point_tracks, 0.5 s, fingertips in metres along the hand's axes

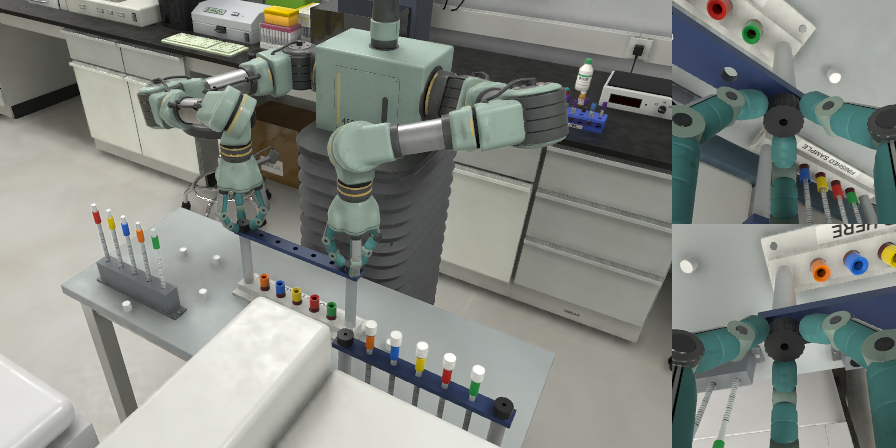R -189 -6 1141, -2 82 57, 29 55 -79, 25, tips 0 -20 147, 18 10 147, -18 11 147. L 30 72 1033, -1 83 57, 82 -32 47, 25, tips 0 20 146, 18 -10 147, -17 -10 147. Base. Camera 831, 1 -82 -57
0: (237.2, 168.5, 1.073)
1: (240.3, 214.4, 1.158)
2: (243.7, 226.3, 1.123)
3 thumb: (0.000, -0.020, 0.147)
4 index: (0.018, 0.010, 0.147)
5 middle: (-0.018, 0.011, 0.147)
10: (353.0, 207.5, 0.965)
11: (361.1, 258.0, 1.044)
12: (341.5, 266.5, 1.022)
13 thumb: (0.000, 0.020, 0.146)
14 index: (0.018, -0.010, 0.147)
15 middle: (-0.017, -0.010, 0.147)
base: (0.000, 0.000, 0.000)

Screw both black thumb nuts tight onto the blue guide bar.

0: (237.1, 168.6, 1.073)
1: (238.6, 213.6, 1.161)
2: (245.4, 227.3, 1.121)
3 thumb: (0.000, -0.025, 0.147)
4 index: (0.021, 0.012, 0.147)
5 middle: (-0.022, 0.013, 0.147)
10: (352.9, 207.7, 0.965)
11: (361.6, 256.7, 1.047)
12: (340.8, 268.1, 1.019)
13 thumb: (0.000, 0.024, 0.146)
14 index: (0.021, -0.011, 0.147)
15 middle: (-0.021, -0.012, 0.146)
